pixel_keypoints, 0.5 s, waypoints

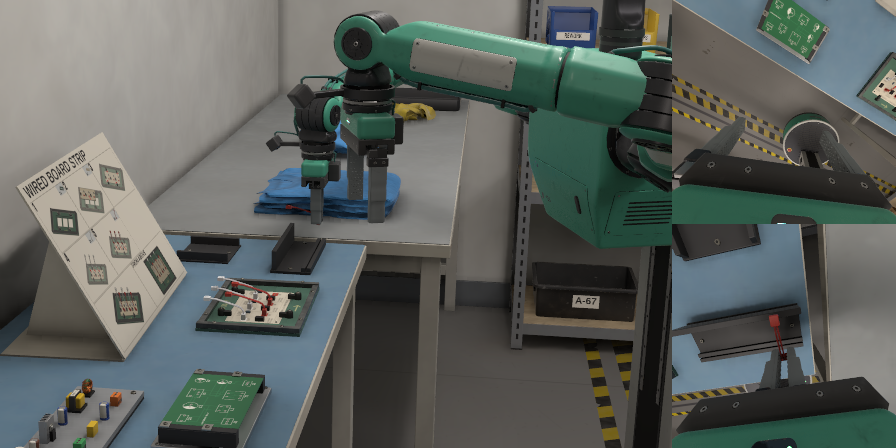R -38 -14 2230, -1 96 26, 13 -26 96, 10. L 38 -29 1459, -1 96 27, -20 -27 94, 110. Base. Camera 653, 1 -96 -27

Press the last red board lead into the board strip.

R455426416454524419455519416 L530329499517447499540485499 B500500500
